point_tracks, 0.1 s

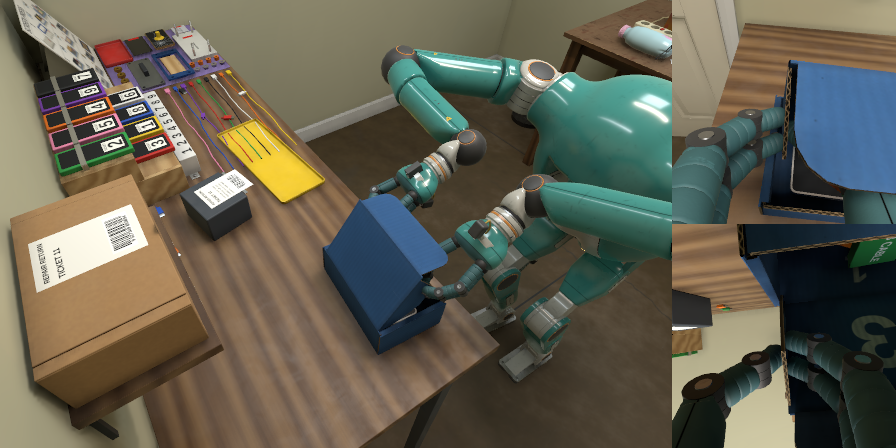R 67 -18 824, -82 57 3, 42 64 -64, 0, tips 0 -7 145, 12 7 146, -12 8 146. L 158 107 704, -75 66 9, -51 -66 55, 0, tips 0 9 145, 12 -6 146, -12 -6 146. Base. Camera 739, -2 -66 -75
0: (418.4, 179.5, 0.821)
1: (366.1, 210.8, 0.831)
2: (370.9, 217.1, 0.818)
3: (0.000, -0.007, 0.145)
4: (0.012, 0.007, 0.146)
5: (-0.012, 0.008, 0.146)
10: (483.2, 240.1, 0.693)
11: (424.2, 281.7, 0.710)
12: (431.7, 290.5, 0.699)
13: (0.000, 0.009, 0.145)
14: (0.012, -0.006, 0.146)
15: (-0.012, -0.006, 0.146)
base: (0.000, 0.000, 0.000)

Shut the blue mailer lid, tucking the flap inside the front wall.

0: (421.5, 190.8, 0.853)
1: (369.4, 216.9, 0.850)
2: (374.1, 223.1, 0.837)
3: (0.000, 0.012, 0.134)
4: (0.012, -0.008, 0.139)
5: (-0.012, -0.008, 0.139)
10: (484.9, 250.2, 0.724)
11: (426.1, 286.6, 0.728)
12: (433.3, 295.3, 0.717)
13: (0.000, -0.011, 0.134)
14: (0.012, 0.006, 0.140)
15: (-0.012, 0.012, 0.137)
